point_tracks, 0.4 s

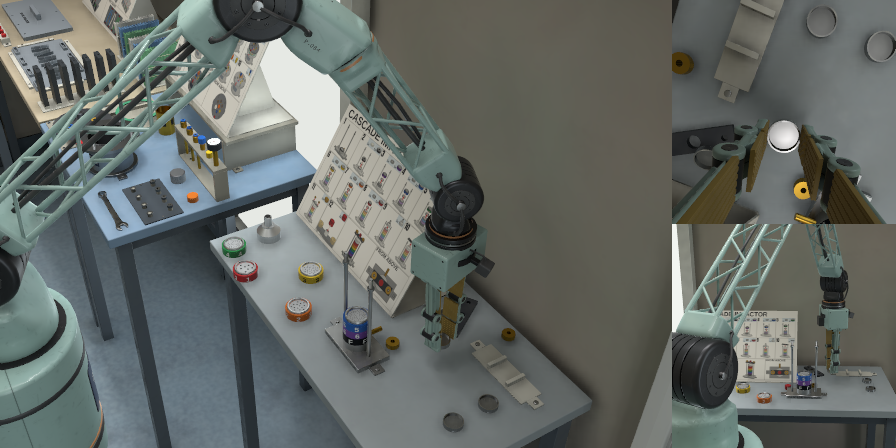R 203 208 1572, 1 79 61, -70 44 -56, 37. Camera 2047, 0 -79 -61
0: (444.6, 284.7, 1.499)
1: (449.6, 323.7, 1.588)
2: (431.1, 338.8, 1.556)

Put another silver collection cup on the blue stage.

0: (406.1, 244.3, 1.515)
1: (411.7, 285.7, 1.604)
2: (393.9, 298.8, 1.574)
